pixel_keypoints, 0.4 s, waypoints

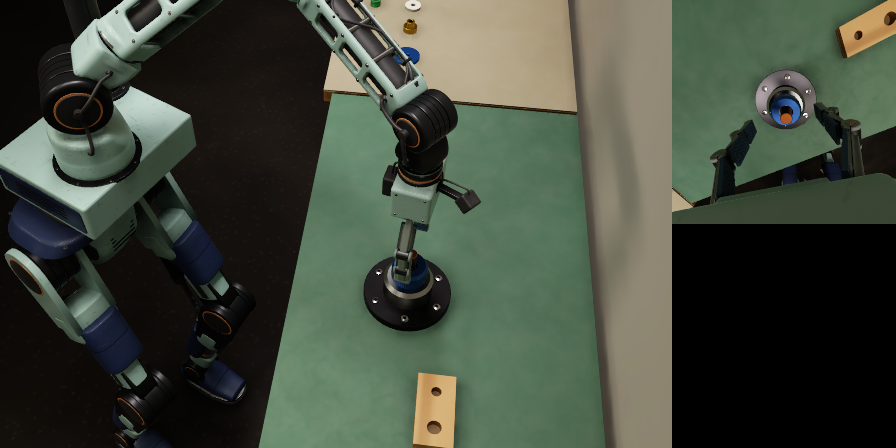R 123 39 1276, 2 63 77, -33 74 -59, 100. Camera 1138, 0 -63 -77

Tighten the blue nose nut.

R558412464565450468543534466
